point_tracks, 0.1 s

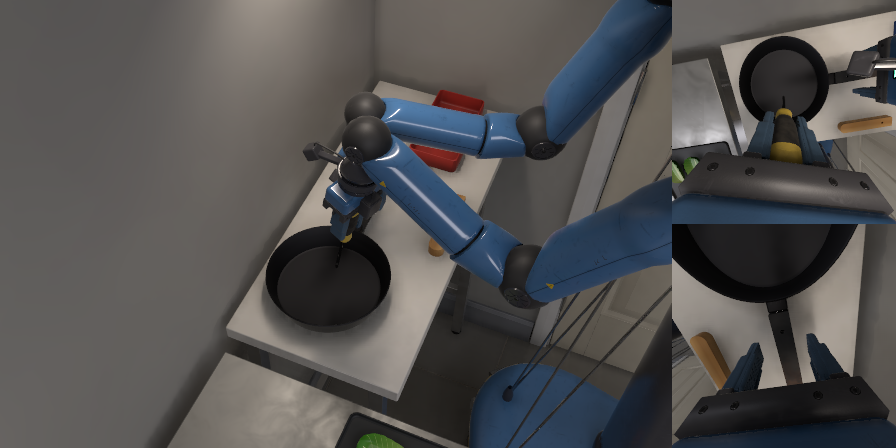R 56 -55 1601, 2 64 77, -91 -30 28, 62. L 18 1 1379, -13 56 82, 70 -54 48, 30. Camera 1279, -2 -64 -77
0: (363.7, 153.0, 1.509)
1: (382.1, 201.5, 1.590)
2: (344.5, 189.5, 1.612)
10: (355.6, 181.7, 1.281)
11: (355.3, 216.1, 1.390)
12: (335.4, 231.6, 1.367)

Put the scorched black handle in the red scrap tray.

0: (363.7, 158.7, 1.519)
1: (380.6, 206.1, 1.601)
2: (346.0, 195.0, 1.622)
10: (355.7, 181.6, 1.281)
11: (353.4, 217.6, 1.388)
12: (337.4, 230.0, 1.369)
